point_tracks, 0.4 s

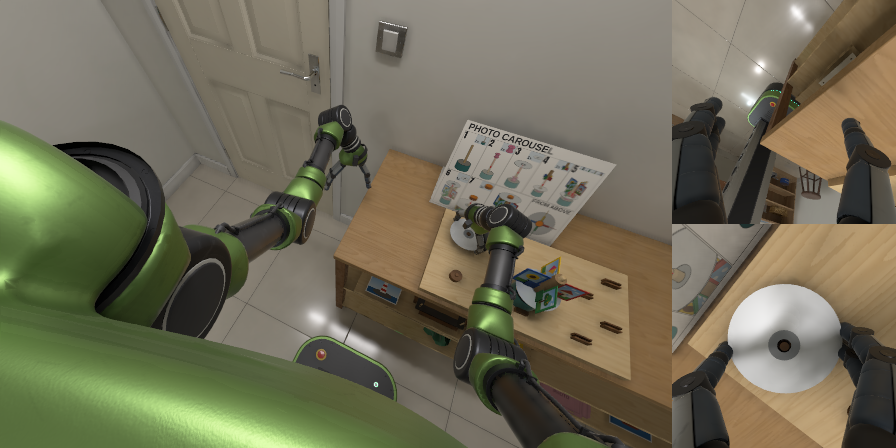R 439 33 924, 17 41 89, 41 80 -45, 111, tips 0 -65 146, 12 64 146, -12 62 147. L 41 -135 960, -12 71 70, 98 -2 18, 126, tips 0 75 145, 12 -74 147, -12 -74 147. Base. Camera 870, 0 -49 -87
0: (477.7, 217.4, 0.817)
1: (455.5, 217.4, 0.953)
2: (479.9, 249.6, 0.895)
3: (0.000, -0.065, 0.146)
4: (0.012, 0.064, 0.146)
5: (-0.012, 0.062, 0.147)
10: (352.5, 153.0, 0.876)
11: (367.4, 183.9, 0.973)
12: (326.0, 183.5, 0.947)
13: (0.000, 0.075, 0.145)
14: (0.012, -0.074, 0.147)
15: (-0.012, -0.074, 0.147)
base: (0.000, 0.000, 0.000)

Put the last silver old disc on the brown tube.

0: (495.3, 209.3, 0.745)
1: (470.3, 212.4, 0.878)
2: (494.1, 243.2, 0.826)
3: (0.000, -0.057, 0.148)
4: (0.012, 0.056, 0.148)
5: (-0.012, 0.057, 0.148)
10: (352.6, 153.0, 0.876)
11: (367.4, 183.8, 0.973)
12: (326.0, 183.5, 0.947)
base: (0.000, 0.000, 0.001)
